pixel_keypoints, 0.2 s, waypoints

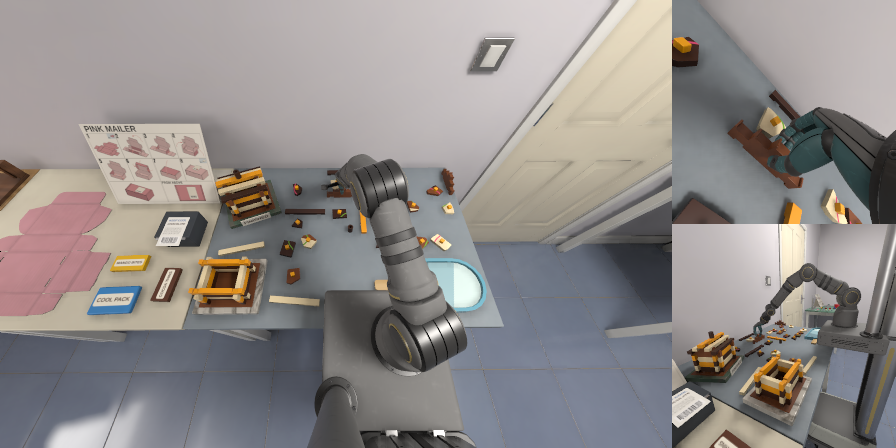R 24 -141 911, 0 53 85, -1 -85 53, 16, tips 12 26 105, 18 54 105, 3 54 105. Base. Head 0 58. Camera 744, 0 -53 -85

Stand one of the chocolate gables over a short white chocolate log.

R506416503505451506505444499t500505500i500496500m500496500 B500500500
